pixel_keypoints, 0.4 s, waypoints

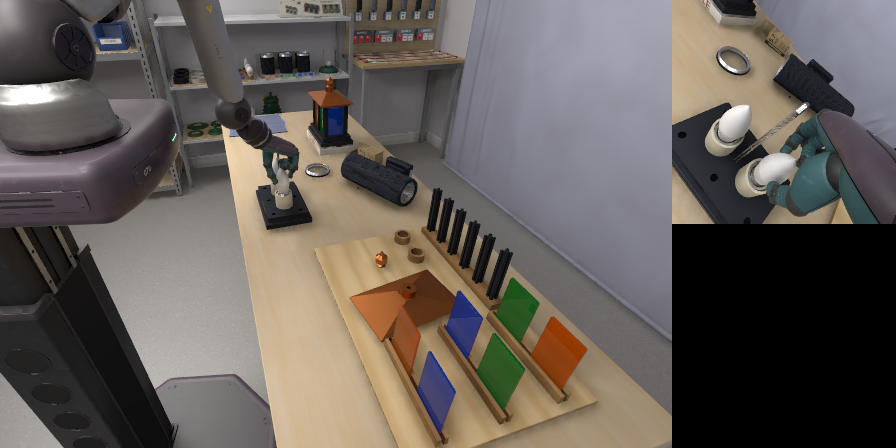R -144 -127 989, 1 81 59, 76 -38 52, 19, tips 14 24 124, 15 71 125, 7 45 70, -10 42 61, -22 41 56. Base. Camera 578, 1 -83 -56

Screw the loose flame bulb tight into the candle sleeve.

R441365500441431502451426498t481506500i519493500m500500499r500500500l501500499 B500500500
